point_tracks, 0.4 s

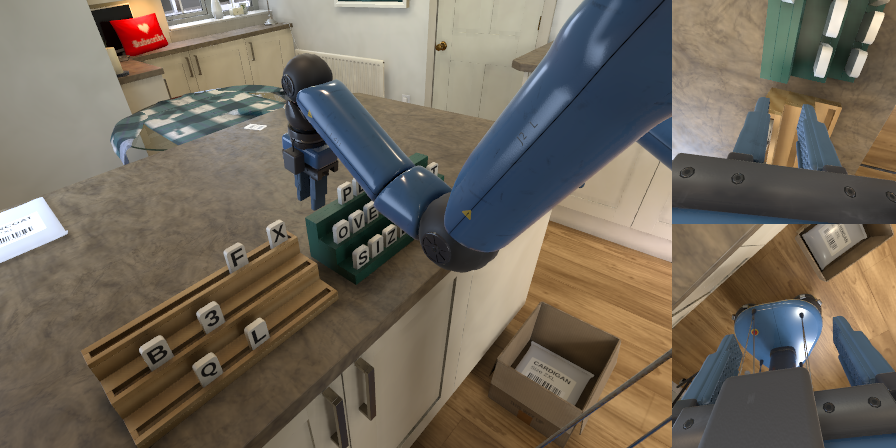R 466 -81 801, 6 79 61, 95 -23 22, 94. L -47 -51 726, -2 75 66, 70 49 -53, 30. Base. Camera 549, -8 -81 -57
0: (575.6, 130.7, 0.728)
1: (534.4, 190.3, 0.789)
2: (579.0, 178.7, 0.813)
10: (308.4, 140.1, 0.646)
11: (319.0, 202.3, 0.712)
12: (301.7, 190.6, 0.739)
base: (0.000, 0.000, 0.000)

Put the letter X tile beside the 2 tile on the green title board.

10: (266.3, 148.2, 0.620)
11: (282.2, 212.4, 0.685)
12: (265.6, 200.3, 0.712)
